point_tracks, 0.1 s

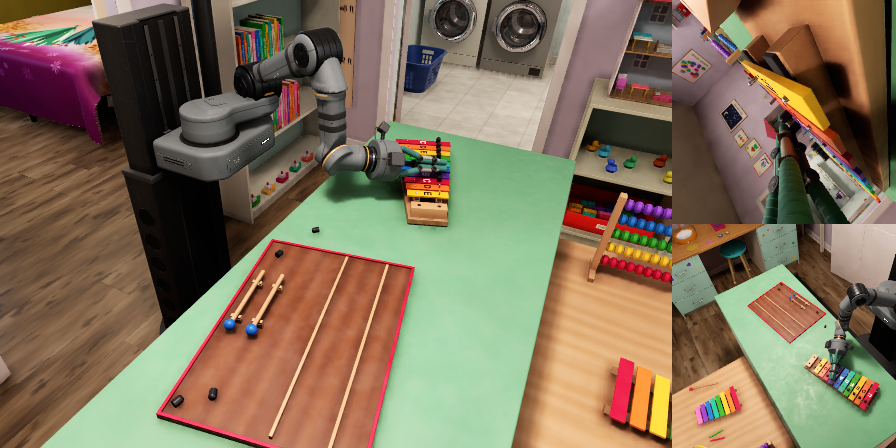R 272 -151 1244, 93 3 36, -23 83 52, 2. Base. Camera 665, 2 -81 -58
0: (399.1, 161.0, 1.201)
1: (441.6, 160.8, 1.239)
2: (438.7, 168.4, 1.250)
base: (0.000, 0.000, 0.000)

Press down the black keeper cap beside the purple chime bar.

0: (398.8, 158.6, 1.199)
1: (441.4, 159.0, 1.237)
2: (438.6, 166.0, 1.247)
